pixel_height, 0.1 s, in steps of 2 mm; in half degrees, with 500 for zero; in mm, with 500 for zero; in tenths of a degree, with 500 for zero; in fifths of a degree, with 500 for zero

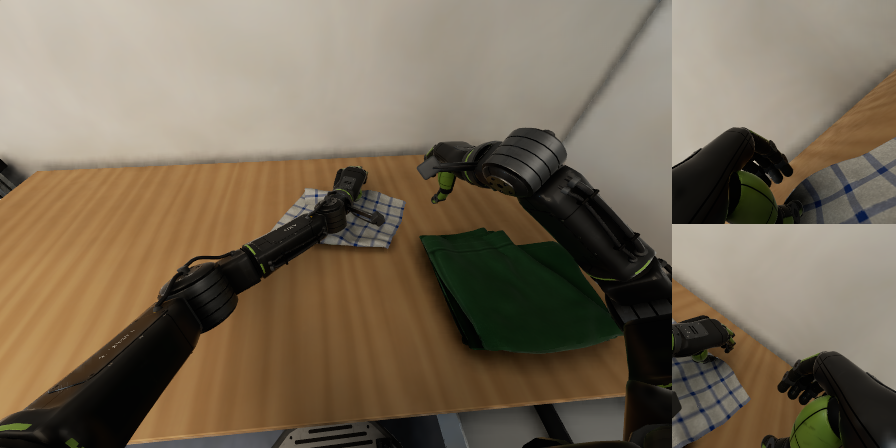R 199 324 425, -2 95 31, -6 -31 95, 49, tips 15 15 124, 21 79 125, 4 79 125, -12 79 121, -28 81 109. L 71 466 599, 22 73 64, -25 68 -69, 27, tips 15 -26 124, 21 -67 125, 4 -68 125, -12 -68 121, -28 -70 109. Base. Head -6 46. Camera 1298, 0 72 69, 100 0 0

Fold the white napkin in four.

R431184487500500500500t500500500i500500500m500500500r500500500l500500500 L355187416500497500501t500500500i500500500m500499500r500500500l500500500 B500500500 E501500
